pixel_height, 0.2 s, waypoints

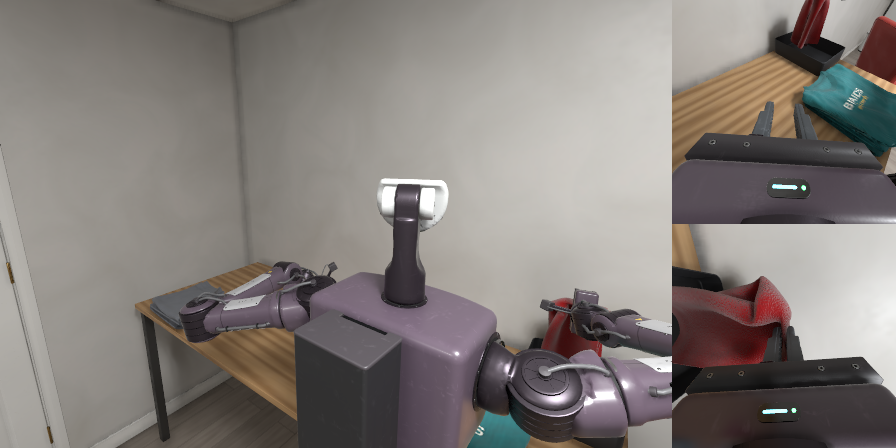R 689 466 906, 47 23 85, 11 -97 20, 7. L 82 536 1036, 91 42 2, 2 1 -100, 29. Base. Camera 779, 0 24 97, 100 0 0

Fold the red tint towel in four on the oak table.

R580297339489500506497 L361306242500500500500 B500500500
